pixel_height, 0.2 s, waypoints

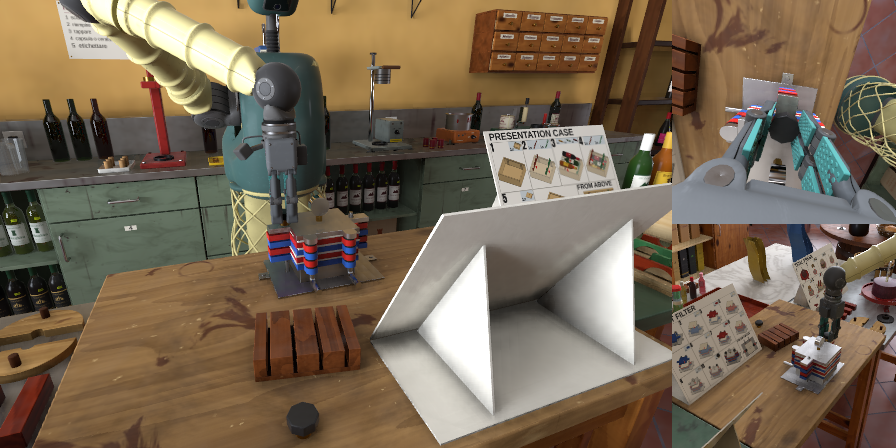R -105 246 704, 0 100 0, -20 0 98, 32. Base. Camera 388, 0 36 93, 100 0 0

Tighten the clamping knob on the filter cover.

R282209143500498501490 B500500500
